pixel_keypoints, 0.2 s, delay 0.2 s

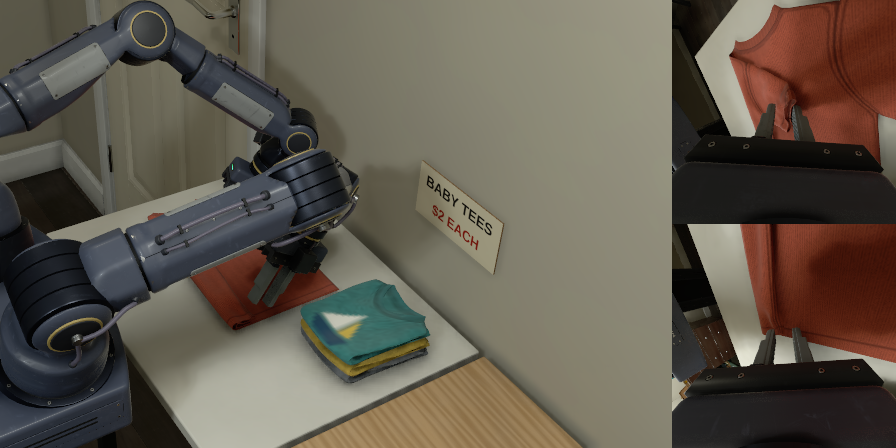R -121 120 1695, -51 83 23, 66 21 72, 24. L -199 -1 1850, -60 70 40, 79 41 46, 24. Base. Camera 1152, 6 -80 -60

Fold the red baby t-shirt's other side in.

R474503501430590505450596504 L442418501418497502396484503 B500500500
